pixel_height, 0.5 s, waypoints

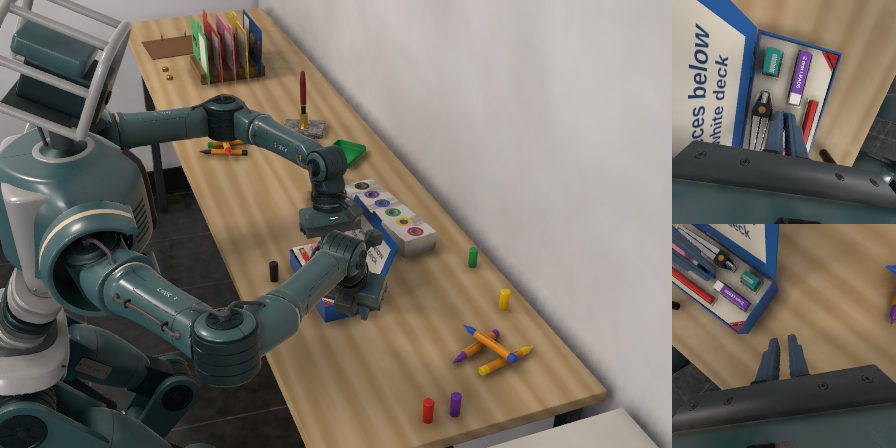R 40 946 1185, 14 90 42, 94 1 -34, 13. L -7 965 1355, 5 98 -19, -93 -3 -37, 5. Base. Camera 1020, 0 54 84, 100 0 0

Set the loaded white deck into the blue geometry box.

R357310075500499500500 L331270040497500495495 B500500500
